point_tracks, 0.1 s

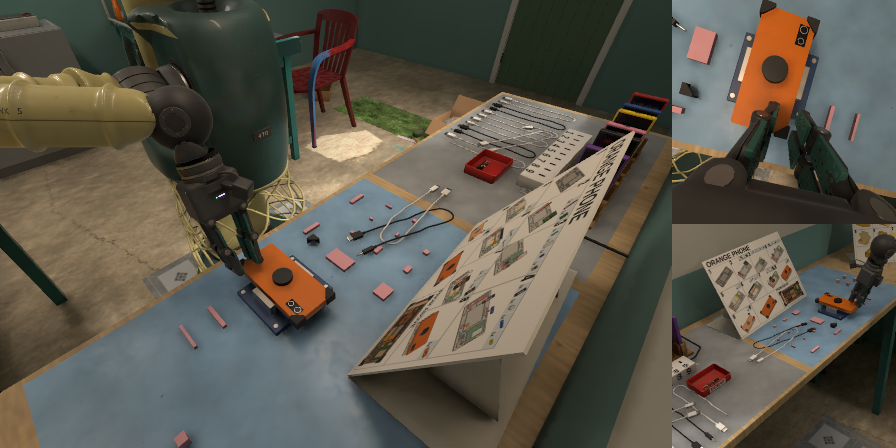R -159 54 564, 24 86 45, -71 47 -52, 24. Base. Camera 480, -1 -74 -67
0: (211.2, 190.8, 0.510)
1: (251.4, 248.5, 0.576)
2: (228.9, 262.3, 0.552)
base: (0.000, 0.000, 0.000)

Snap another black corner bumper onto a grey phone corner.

0: (210.9, 189.8, 0.509)
1: (253.2, 246.6, 0.576)
2: (226.7, 262.8, 0.549)
base: (0.000, 0.000, -0.001)
